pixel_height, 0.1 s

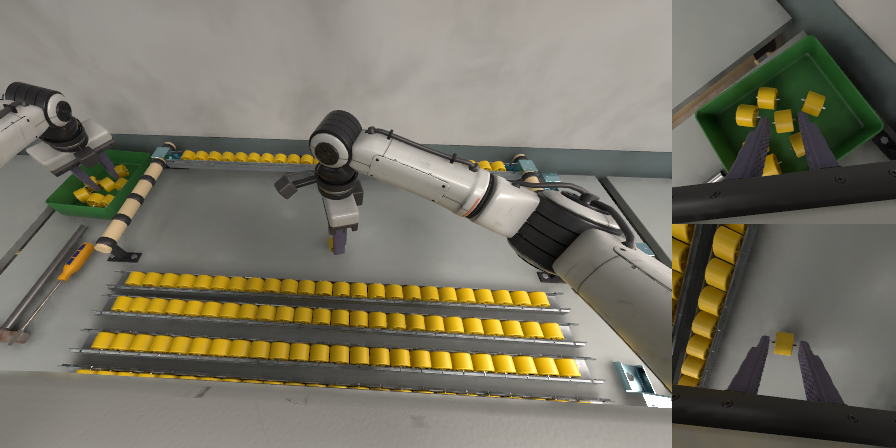R 1 488 309, 0 100 0, -21 0 98, 42. L -596 481 485, -35 91 23, 55 0 84, 40. Base. Head 3 54. Camera 525, 0 81 58, 100 0 0

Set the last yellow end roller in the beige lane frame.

R336237042500500500500 L101177049 B500500500 E501500
